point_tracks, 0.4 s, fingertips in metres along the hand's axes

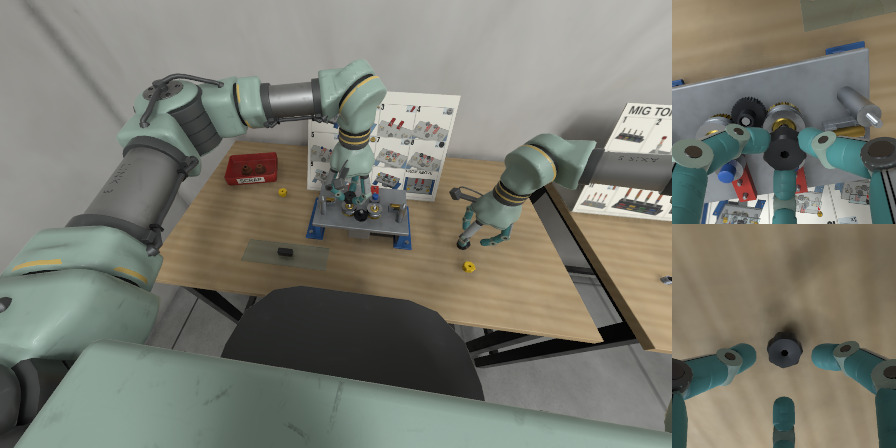R 355 32 586, 0 60 80, 85 -42 32, 48, tips 0 -32 146, 27 16 146, -27 16 147. L 35 -72 559, 0 60 80, -98 15 -11, 24, tips 0 20 145, 17 -10 145, -19 -10 145. Base. Camera 543, 0 -60 -80
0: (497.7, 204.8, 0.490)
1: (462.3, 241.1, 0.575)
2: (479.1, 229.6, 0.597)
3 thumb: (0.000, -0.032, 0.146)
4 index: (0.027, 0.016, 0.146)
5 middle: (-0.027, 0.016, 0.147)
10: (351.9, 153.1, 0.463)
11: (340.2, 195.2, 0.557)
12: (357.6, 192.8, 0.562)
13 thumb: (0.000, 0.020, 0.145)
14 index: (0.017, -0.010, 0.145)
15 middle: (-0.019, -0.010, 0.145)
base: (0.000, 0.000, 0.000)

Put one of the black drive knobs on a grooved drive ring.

0: (490.4, 210.1, 0.509)
1: (457.7, 244.8, 0.594)
2: (474.3, 233.5, 0.615)
3 thumb: (0.000, -0.031, 0.146)
10: (351.8, 157.6, 0.472)
11: (343.1, 197.9, 0.566)
12: (354.6, 196.2, 0.570)
13 thumb: (0.000, -0.002, 0.133)
14 index: (-0.011, 0.005, 0.126)
15 middle: (0.010, 0.008, 0.126)
